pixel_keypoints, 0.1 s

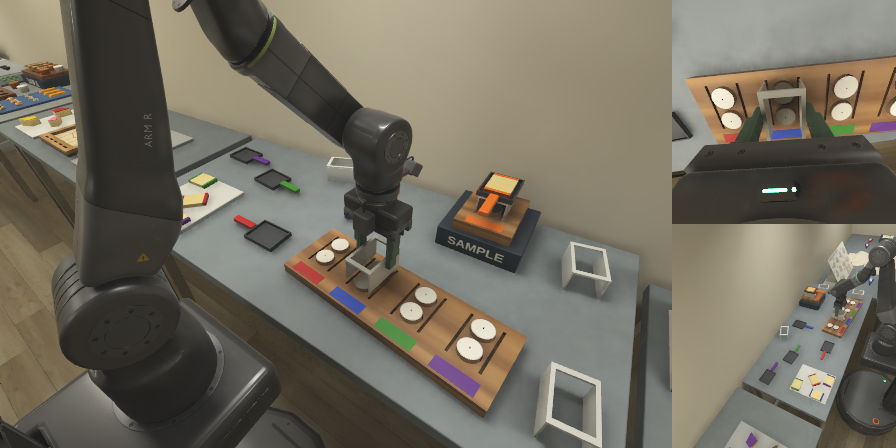R 74 54 614, 5 78 62, 72 40 -57, 58. Base. Camera 512, -5 -78 -62

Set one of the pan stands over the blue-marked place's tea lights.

R540464502524531499554557505 B500500500
